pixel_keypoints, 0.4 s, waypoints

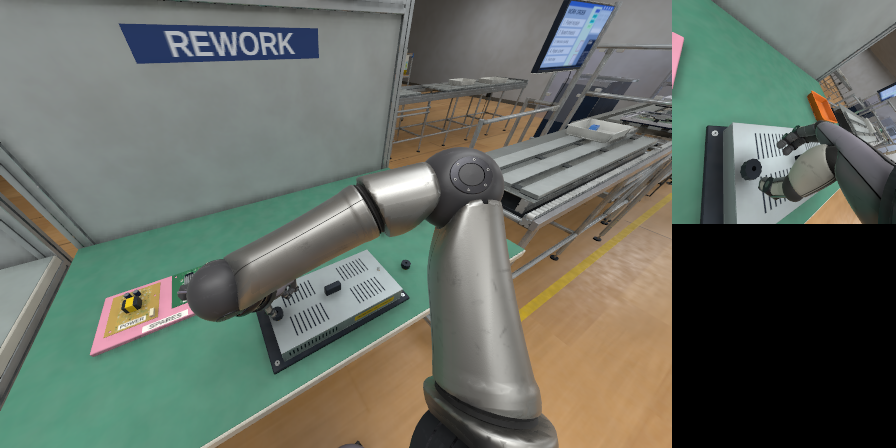R -113 153 451, 0 77 63, 36 -59 72, 42, tips 12 12 105, 20 66 105, 5 67 106, -8 34 55. Base. Camera 1307, 0 -77 -63

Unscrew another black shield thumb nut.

R425556489427638486447597494t500500500i500500500r500500500 B500500500
